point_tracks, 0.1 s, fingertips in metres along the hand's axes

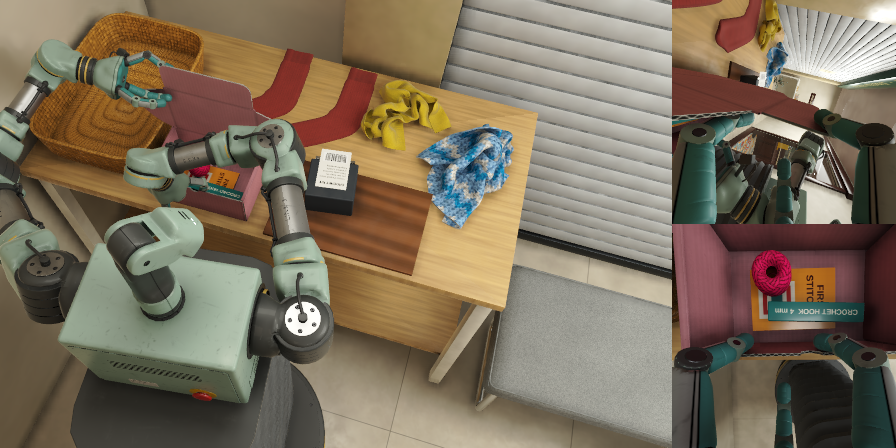R -369 -72 1457, 7 17 98, 69 71 -17, 77, tips 0 -47 147, 40 23 147, -40 23 147. L -385 -302 1357, 96 21 18, 26 -92 -30, 77, tips 0 47 146, 40 -23 147, -40 -23 147. Base. Camera 2128, 4 -49 -87
0: (164.7, 180.9, 1.339)
1: (169.2, 179.1, 1.465)
2: (195.0, 207.0, 1.448)
3 thumb: (0.000, -0.047, 0.147)
4 index: (0.040, 0.023, 0.147)
5 middle: (-0.040, 0.023, 0.147)
10: (108.5, 74.9, 1.335)
11: (167.2, 66.9, 1.343)
12: (159.8, 109.4, 1.371)
13 thumb: (0.000, 0.047, 0.146)
14 index: (0.040, -0.023, 0.147)
15 middle: (-0.040, -0.023, 0.147)
base: (0.000, 0.000, 0.000)

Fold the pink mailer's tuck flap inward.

0: (164.7, 180.9, 1.339)
1: (169.2, 179.1, 1.465)
2: (195.0, 207.1, 1.448)
10: (106.9, 90.1, 1.344)
11: (162.2, 76.9, 1.333)
12: (162.4, 116.0, 1.392)
13 thumb: (0.000, 0.046, 0.147)
